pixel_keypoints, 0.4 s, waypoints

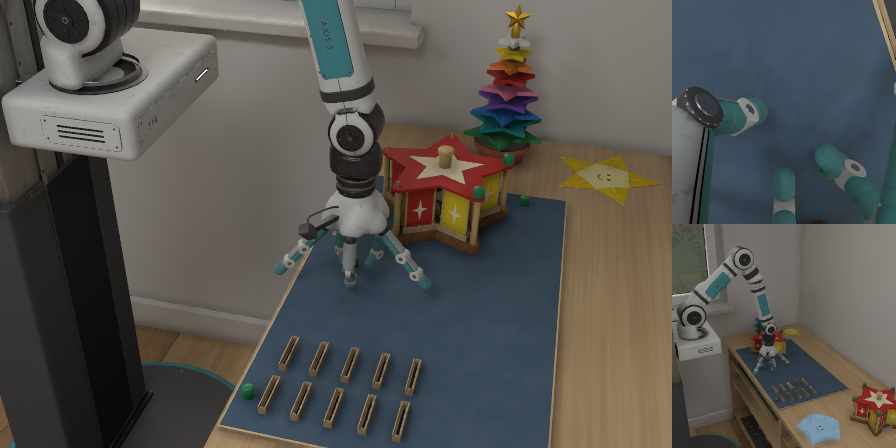R 30 73 1286, 0 84 54, 18 -53 83, 50, tips 0 -33 147, 113 -37 129, 20 27 147, -19 27 147, -113 -37 129. Base. Camera 1561, 0 -84 -54

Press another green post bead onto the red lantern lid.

R518430520514541524519511515t500508500i499500500m495494500r504494500l500500501
